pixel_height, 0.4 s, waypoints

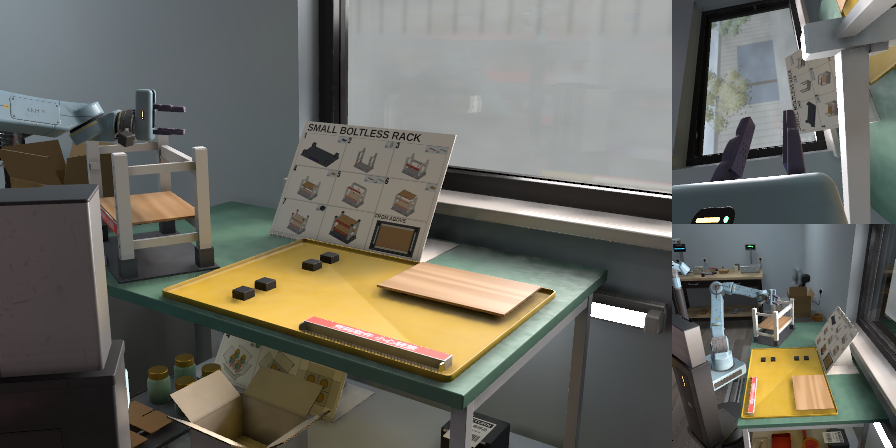R -329 204 1538, 100 5 -2, -5 100 -8, 34. Base. Camera 492, 0 26 97, 100 0 0

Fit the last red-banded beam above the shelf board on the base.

R217126298482514515500 B500500500
